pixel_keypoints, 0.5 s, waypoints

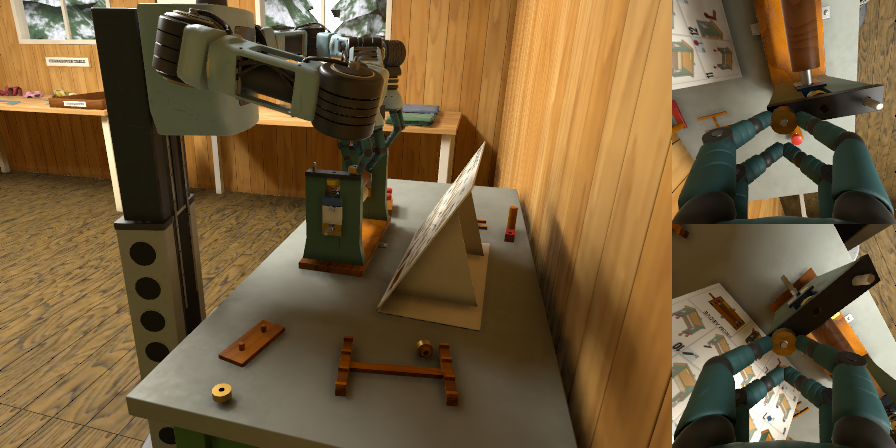R 55 -126 1000, 0 93 36, -56 -30 78, 19, tips 18 -18 130, 19 18 131, -19 5 127, -19 -5 127. L 132 -228 1274, -1 94 35, -88 -18 44, 20, tips 19 18 131, 19 -18 131, -19 -6 127, -19 4 127. Base. Camera 481, 1 -93 -36

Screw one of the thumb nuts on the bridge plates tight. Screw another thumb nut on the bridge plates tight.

R525325501527412506520409495t500522490i498465479m500479486r500521486 L545306503533372496553374510t500508500i500492500m500488503r500513503 B500500500
